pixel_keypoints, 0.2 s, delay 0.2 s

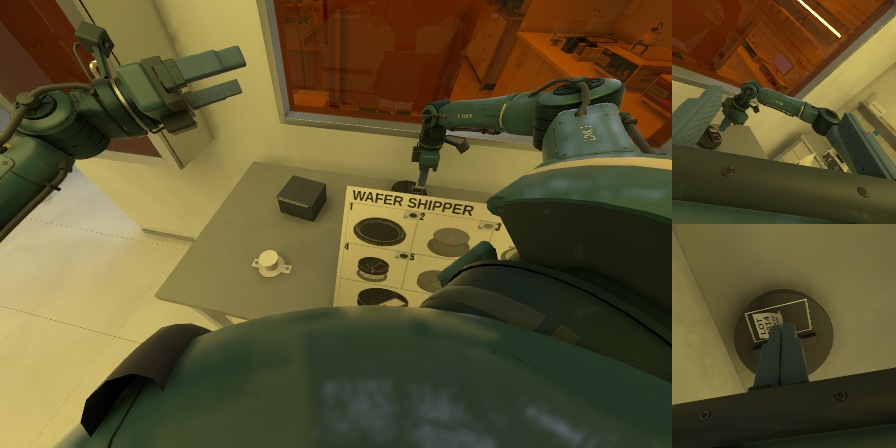R 277 -136 739, 6 70 71, -21 70 -68, 0. L -149 -214 331, 85 -46 27, 40 23 -89, 110. Base. Head -34 51. Camera 1407, 0 -64 -77

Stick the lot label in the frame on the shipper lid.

R591390513583436516583444507 L309318501397250501397298501 B500500500
